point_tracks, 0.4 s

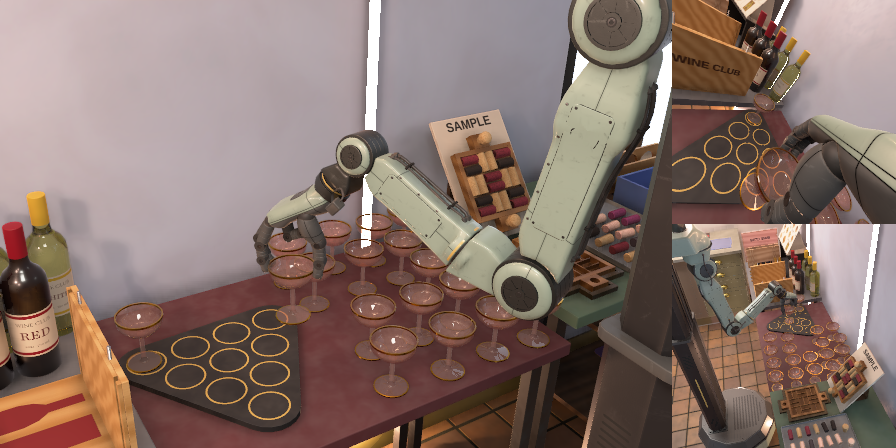R -79 75 1361, 0 89 45, -94 -16 31, 77, tips 20 8 149, 31 104 150, 8 104 150, -14 51 67. Base. Camera 1638, 2 -89 -45
0: (290.0, 205.0, 1.307)
1: (316.2, 269.1, 1.346)
2: (267.3, 259.5, 1.376)
3: (0.020, 0.008, 0.149)
4: (0.031, 0.104, 0.150)
5: (0.008, 0.104, 0.150)
6: (-0.014, 0.051, 0.067)
base: (0.000, 0.000, 0.000)

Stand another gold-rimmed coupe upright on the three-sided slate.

0: (245.9, 238.8, 1.264)
1: (270.0, 303.1, 1.306)
2: (227.8, 294.2, 1.330)
3: (0.020, 0.021, 0.149)
4: (0.030, 0.097, 0.150)
5: (0.008, 0.097, 0.149)
6: (-0.014, 0.051, 0.068)
